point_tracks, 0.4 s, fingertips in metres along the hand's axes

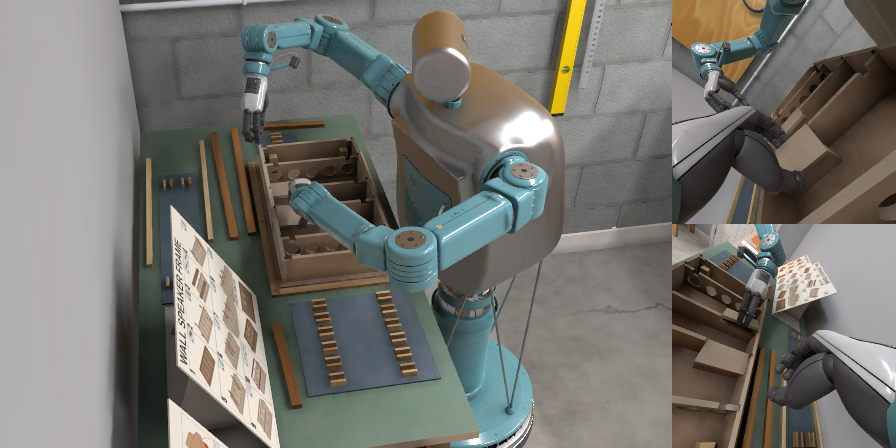R -187 -216 1964, 0 79 61, -21 59 -78, 22, tips 15 28 125, 21 65 126, 4 65 125. L -86 -25 1884, -19 54 82, 18 84 -51, 50, tips 16 -15 124, 21 -79 125, 5 -80 125. Base. Camera 1197, 1 -79 -61
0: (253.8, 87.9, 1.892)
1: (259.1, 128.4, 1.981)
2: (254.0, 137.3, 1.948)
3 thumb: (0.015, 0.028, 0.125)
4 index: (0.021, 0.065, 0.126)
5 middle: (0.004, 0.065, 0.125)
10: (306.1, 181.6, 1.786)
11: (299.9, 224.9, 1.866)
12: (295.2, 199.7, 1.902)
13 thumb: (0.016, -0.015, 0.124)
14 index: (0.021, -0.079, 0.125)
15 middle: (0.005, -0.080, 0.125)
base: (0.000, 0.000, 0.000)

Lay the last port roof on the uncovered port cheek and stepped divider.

0: (253.9, 87.7, 1.892)
1: (259.2, 128.2, 1.981)
2: (254.1, 137.1, 1.948)
10: (305.6, 179.0, 1.793)
11: (298.8, 220.9, 1.874)
12: (295.0, 201.6, 1.904)
13 thumb: (0.017, -0.036, 0.120)
14 index: (0.021, -0.066, 0.123)
15 middle: (0.005, -0.072, 0.123)
